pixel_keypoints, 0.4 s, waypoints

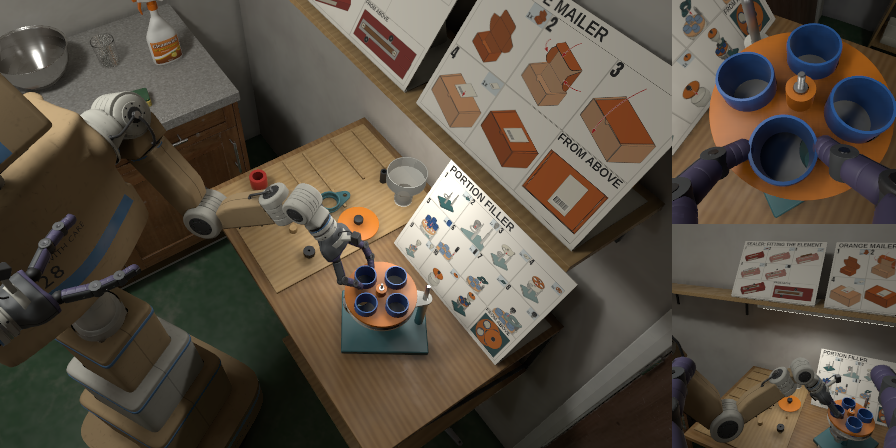R -355 34 812, 61 -61 51, 79 49 -36, 126, tips 0 -74 146, 0 74 147. L 65 117 1260, 58 68 46, -46 73 -50, 43, tips 0 30 145, 0 -30 146. Base. Camera 1289, 0 -57 -82

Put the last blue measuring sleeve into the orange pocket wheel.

R191614500 L497521501522584503532560498t500472490i500540483 B500500500
